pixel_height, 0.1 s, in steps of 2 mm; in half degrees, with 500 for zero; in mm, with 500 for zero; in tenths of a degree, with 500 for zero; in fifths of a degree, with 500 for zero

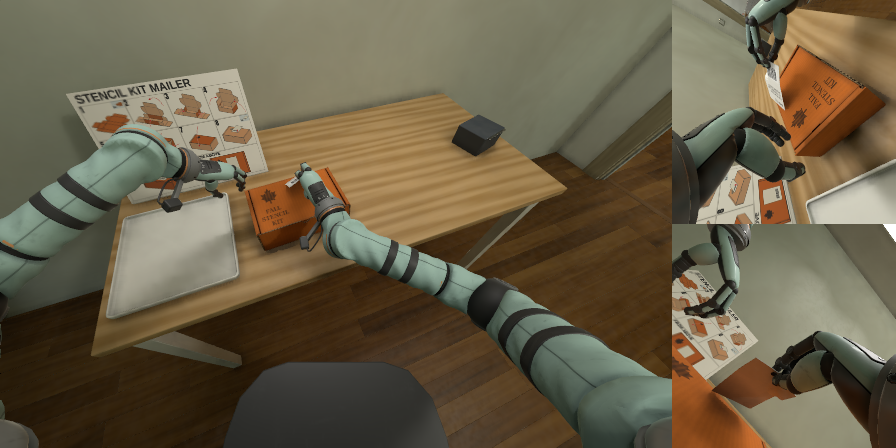R -80 394 418, -35 47 81, -28 -88 38, 0, tips 10 34 104, 19 40 103, 4 44 105. L -256 417 395, -15 96 23, -84 0 -54, 36, tips 13 -15 105, 17 -63 106, 3 -63 105. Base. Head 0 46. Camera 1337, 0 82 58, 100 0 0

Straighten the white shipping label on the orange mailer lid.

R302176472500500500500t501518492i498497498m500491496 L229190460500500500501t500500500i500500500m500500500 B500500500
